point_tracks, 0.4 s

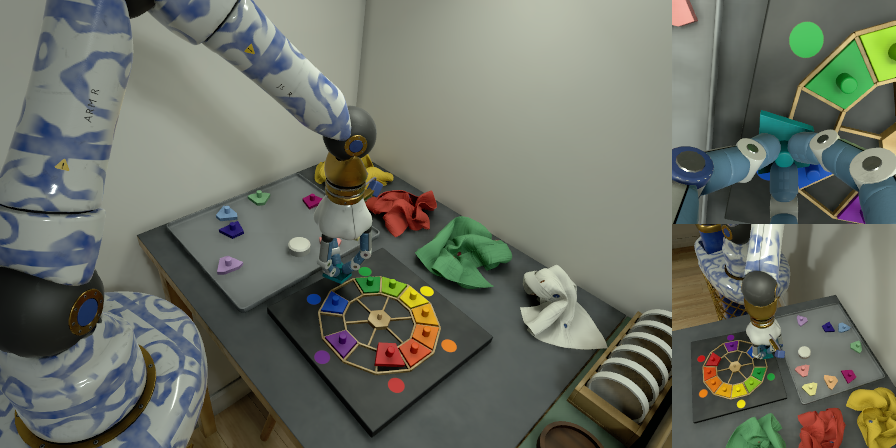R 5 71 778, -5 78 63, 39 60 -70, 7, tips 0 -11 146, 10 6 147, -10 6 146. Base. Camera 611, 6 -78 -62
0: (342.5, 208.7, 0.702)
1: (335.0, 259.1, 0.787)
2: (341.2, 269.4, 0.768)
3: (0.000, -0.011, 0.146)
4: (0.010, 0.006, 0.147)
5: (-0.010, 0.006, 0.146)
base: (0.000, 0.000, 0.000)

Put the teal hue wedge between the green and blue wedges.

0: (355.0, 218.5, 0.697)
1: (347.8, 269.4, 0.780)
2: (350.7, 277.6, 0.765)
3: (0.000, -0.004, 0.142)
4: (-0.001, -0.001, 0.141)
5: (0.001, 0.000, 0.140)
